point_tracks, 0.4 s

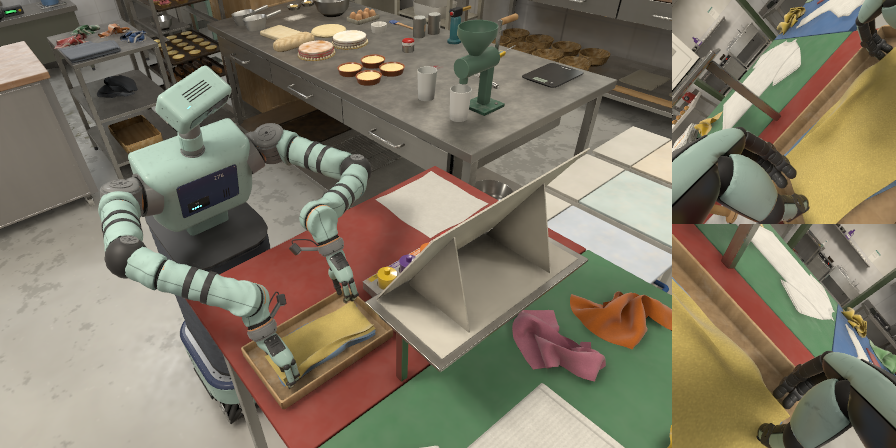R -110 342 1137, 7 78 62, 59 47 -66, 27, tips 13 19 104, 18 59 105, 3 59 105. L 18 176 1242, 7 78 62, -59 -47 66, 18, tips 13 -24 105, 18 -54 105, 3 -54 105. Base. Camera 1828, -7 -78 -62
0: (278.8, 339.9, 1.062)
1: (281.1, 366.5, 1.152)
2: (291.8, 380.3, 1.121)
3: (0.013, 0.019, 0.104)
4: (0.018, 0.059, 0.105)
5: (0.003, 0.059, 0.105)
10: (338.9, 258.2, 1.168)
11: (337.8, 289.7, 1.254)
12: (346.9, 298.2, 1.229)
13: (0.013, -0.024, 0.105)
14: (0.018, -0.054, 0.105)
15: (0.003, -0.054, 0.105)
base: (0.000, 0.000, 0.000)

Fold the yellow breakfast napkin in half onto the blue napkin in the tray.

0: (278.4, 339.7, 1.065)
1: (282.3, 368.6, 1.150)
2: (291.0, 379.6, 1.124)
3: (0.013, 0.024, 0.105)
4: (0.018, 0.054, 0.105)
5: (0.004, 0.054, 0.105)
10: (338.9, 258.2, 1.168)
11: (337.7, 289.7, 1.254)
12: (346.9, 298.3, 1.229)
